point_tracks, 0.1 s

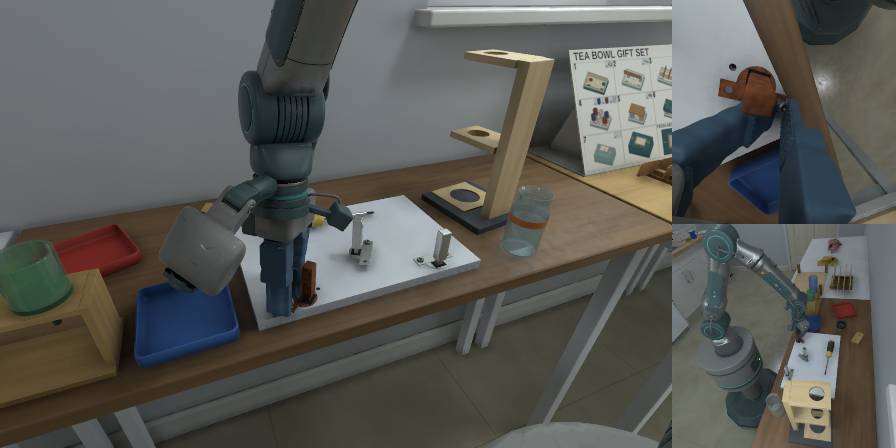R -73 106 488, -6 92 39, -31 35 -88, 9. Base. Camera 378, 1 -85 -53
0: (279.7, 219.2, 0.441)
1: (284.4, 296.8, 0.501)
2: (274.7, 308.8, 0.475)
base: (0.000, 0.000, 0.000)

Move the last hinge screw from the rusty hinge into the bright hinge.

0: (279.2, 220.5, 0.441)
1: (283.8, 298.2, 0.500)
2: (274.5, 309.8, 0.475)
